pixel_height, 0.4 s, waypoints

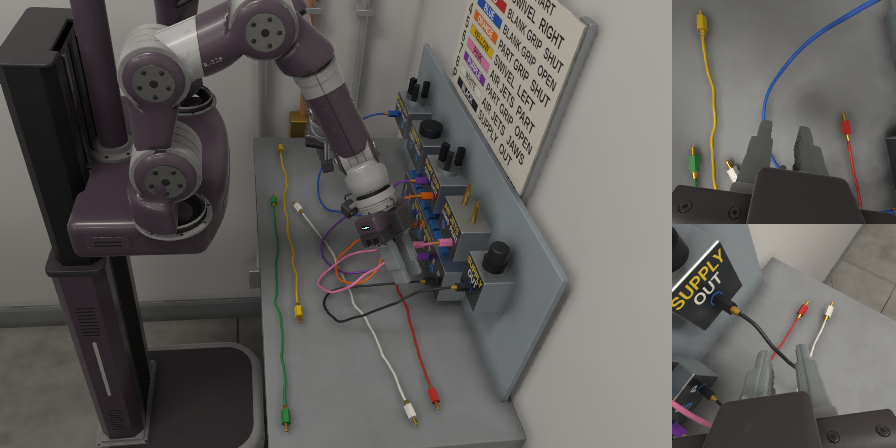R 189 700 695, 47 75 -46, -64 -6 -76, 24. L 56 760 1126, 10 85 52, 99 -2 -16, 24. Base. Camera 888, 6 65 76, 100 -9 0

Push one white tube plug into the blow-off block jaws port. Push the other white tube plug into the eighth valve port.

R417343144501534496500 L311175096498457501500 B500500500
